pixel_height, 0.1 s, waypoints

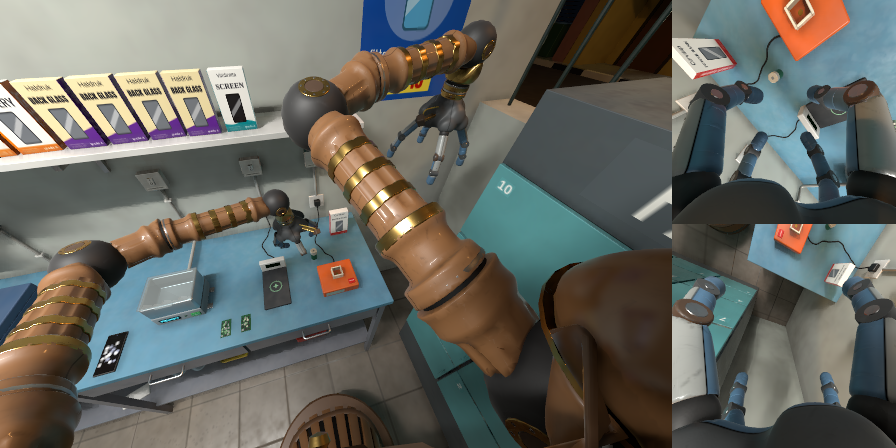R 283 365 642, -6 99 8, 11 -7 99, 195, tips 0 -110 179, 109 0 179, 0 109 179, -109 0 179. L -152 714 594, 10 95 29, 42 22 -88, 90, tips 0 57 179, 52 0 179, 0 -52 179, -52 0 179. Camera 980, 0 72 69, 100 0 0

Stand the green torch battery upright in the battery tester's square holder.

R424156615 L301239241500502500495t500500500i495500499m500505499r505500499
